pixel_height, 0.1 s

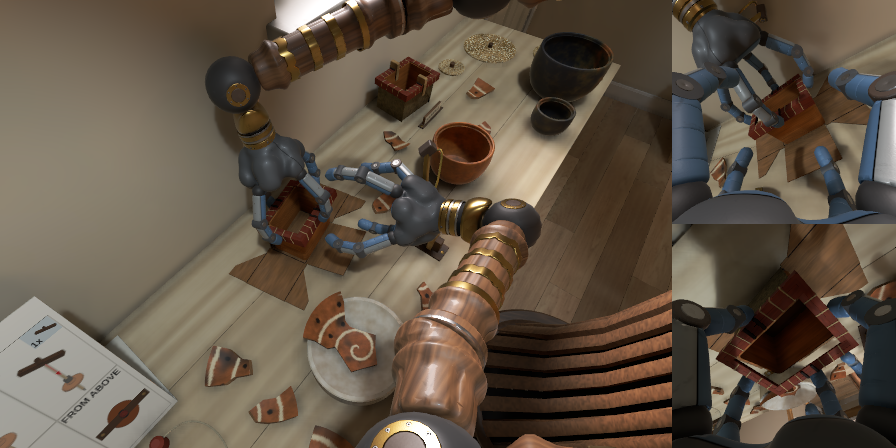R -97 613 450, 23 97 -12, 86 -26 -43, 110, tips 0 -62 178, 78 3 178, -1 67 179, -79 3 178. L 21 560 423, -84 34 43, 40 -15 90, 146, tips 0 83 179, 83 0 179, 0 -83 179, -80 1 179. Base. Camera 720, -1 83 55, 100 2 0

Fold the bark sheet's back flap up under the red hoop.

R295209102500501498485t500517497i455510490m498453485r546507491 L357215138512493488501t500500500i500500500m500499500r498499499 B500500500
